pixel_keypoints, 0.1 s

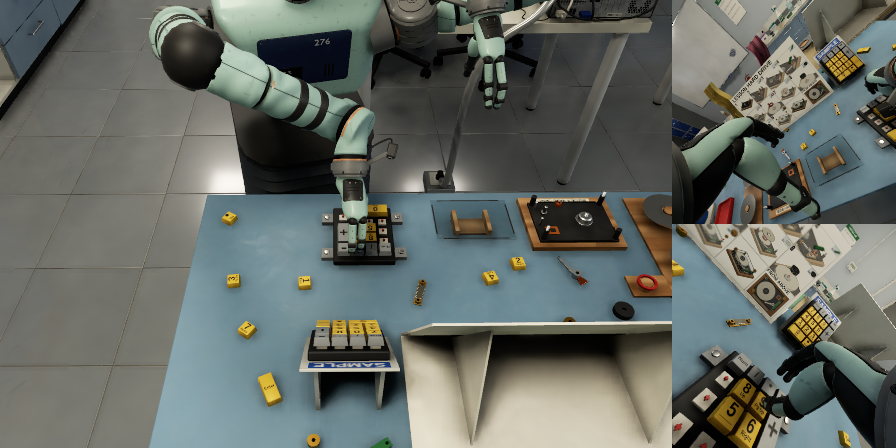R 37 26 975, 1 75 66, -1 66 -75, 32, tips 13 17 104, 17 62 105, 3 61 105. L 244 -234 924, 0 69 73, -24 -70 67, 81, tips 13 10 103, 18 -89 104, 3 -90 105. Base. Camera 1575, 0 -69 -72

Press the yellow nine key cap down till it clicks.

R521445505t500500500i500500500m500500500 L656194500629272500654319500 B500500500
